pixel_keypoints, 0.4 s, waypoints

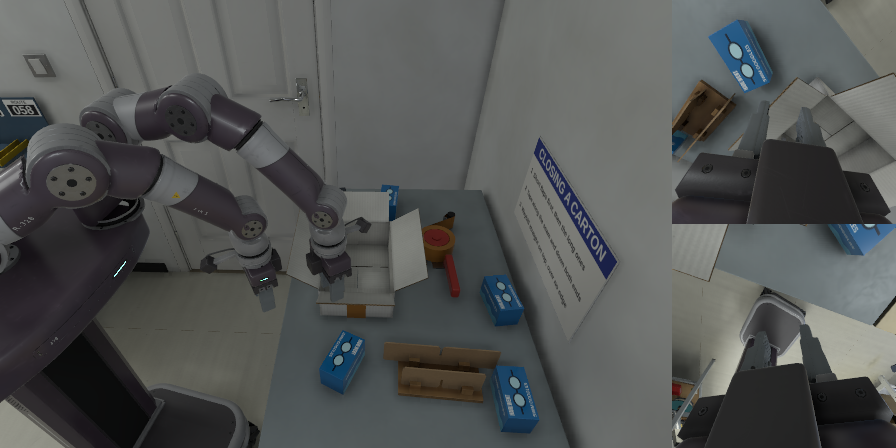R -153 157 858, 3 75 66, 45 58 -68, 37. L -8 138 866, 4 75 66, -45 -57 68, 35. Base. Camera 868, -4 -75 -66

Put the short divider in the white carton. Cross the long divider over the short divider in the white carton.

R420549503425593502434621502 L494534503491581502502606502 B549579418
